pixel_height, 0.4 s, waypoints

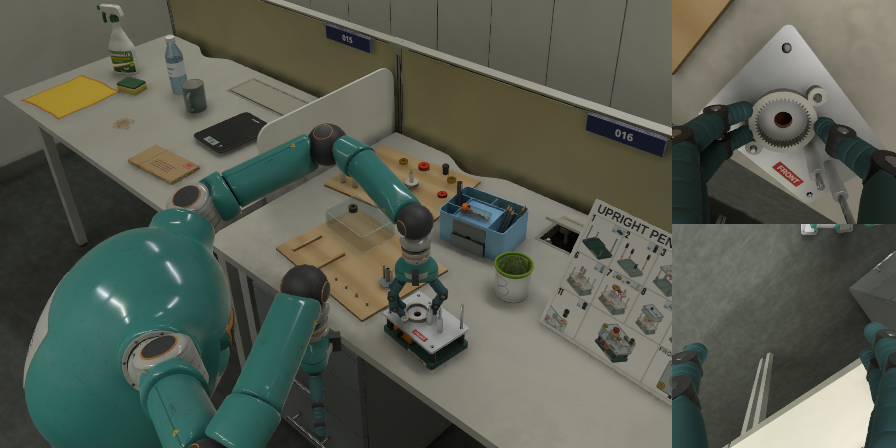R -98 970 844, 0 100 0, -6 0 100, 126, tips 0 -75 146, 12 74 147, -12 74 147. L 99 1120 1199, 2 100 1, 99 -1 -14, 50, tips 0 34 145, 12 -33 146, -12 -33 147. Base. Camera 1196, -4 59 81, 100 7 0

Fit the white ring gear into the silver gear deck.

R318392225 L417307075500500499497t500500500i500500500m500500500 B500500500
